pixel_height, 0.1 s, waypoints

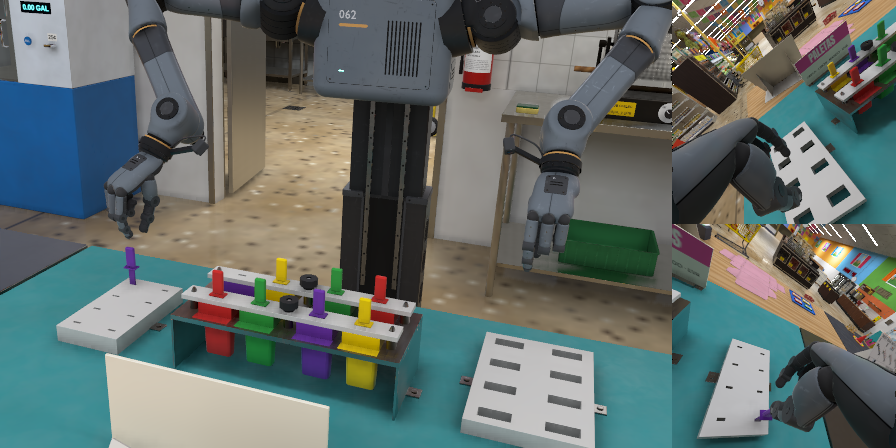R -353 468 1195, -1 100 -1, -70 -1 -71, 8, tips 17 29 123, 25 64 125, 6 44 74, -13 40 67. L 338 425 1024, 0 100 -1, 32 1 95, 26, tips 17 -17 123, 26 -76 125, 6 -43 74, -13 -40 67. Base. Camera 622, 1 35 94, 100 -4 0

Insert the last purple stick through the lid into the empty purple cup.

R130229142500506501499t500501500i500500500m500500500r500500499 L535255197500501500499t500500500i499500500m500500499r500500500 B500500500
